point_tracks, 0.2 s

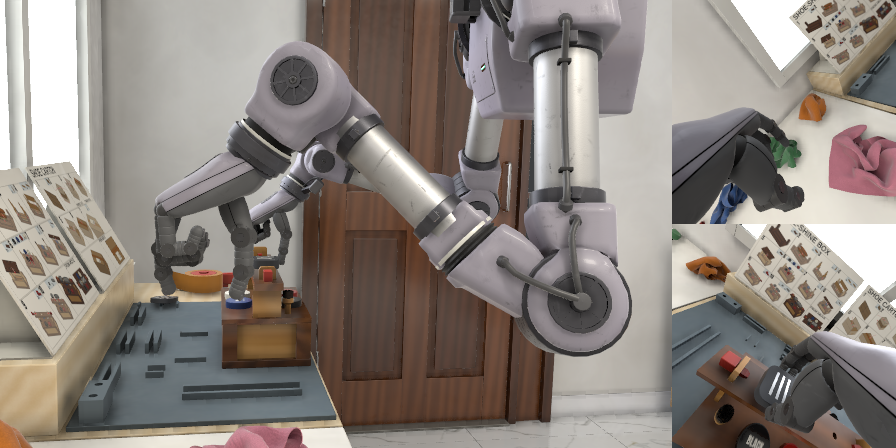R -142 68 1361, -1 99 11, -99 1 -17, 45, tips 15 16 125, 23 76 125, 5 76 125, -12 43 56, -28 40 51. L -136 61 687, -3 99 12, 99 4 -10, 38, tips 15 -10 124, 24 -82 125, 5 -44 74, -11 -40 66, -27 -38 59. Base. Camera 438, 2 -99 -12
0: (263.7, 197.1, 1.347)
1: (280.1, 257.1, 1.366)
2: (247.3, 257.6, 1.355)
3: (0.015, 0.016, 0.125)
4: (0.023, 0.076, 0.125)
5: (0.005, 0.076, 0.125)
6: (-0.012, 0.043, 0.056)
7: (-0.028, 0.040, 0.051)
10: (199.7, 164.0, 0.673)
11: (227.7, 285.3, 0.684)
12: (171.4, 282.7, 0.689)
13: (0.015, -0.010, 0.124)
14: (0.024, -0.082, 0.125)
15: (0.005, -0.044, 0.074)
16: (-0.011, -0.040, 0.066)
17: (-0.027, -0.038, 0.059)
base: (0.000, 0.000, 0.000)

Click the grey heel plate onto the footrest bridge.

0: (263.7, 198.6, 1.348)
1: (276.3, 258.6, 1.365)
2: (251.1, 259.0, 1.357)
3: (0.024, 0.077, 0.091)
4: (0.020, 0.043, 0.114)
5: (0.005, 0.045, 0.112)
7: (-0.027, 0.040, 0.051)
10: (199.5, 163.9, 0.673)
11: (227.6, 285.2, 0.684)
12: (171.1, 282.6, 0.689)
13: (0.014, -0.010, 0.124)
16: (-0.012, -0.040, 0.065)
